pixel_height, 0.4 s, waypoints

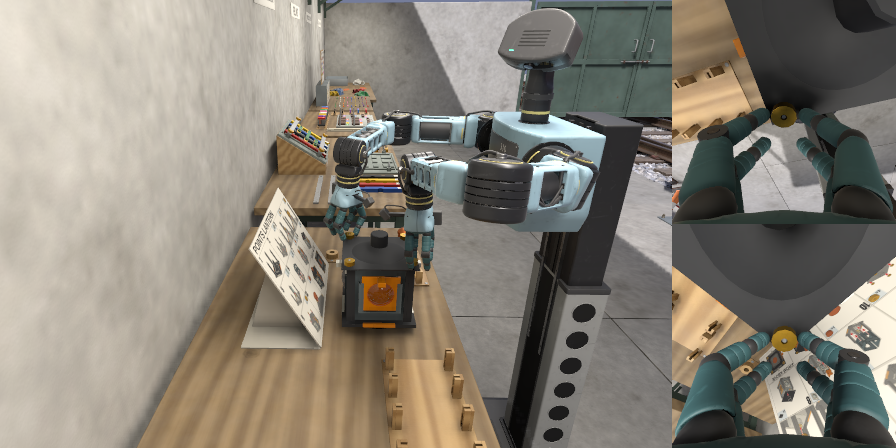R 22 479 1086, -5 100 6, -74 0 -67, 29, tips 19 -22 131, 19 22 131, -19 22 131, -19 -22 131. L 195 479 915, 8 100 -3, 30 0 95, 29, tips 18 23 131, 19 -23 131, -19 -23 131, -19 23 131. Base. Camera 676, 0 39 92, 100 0 0

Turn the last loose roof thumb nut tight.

R343230196500482500499t500500500i500500500m500500500r500500500 L420258197500482500501t500500500i500499500m500500500r500500500 B500500500
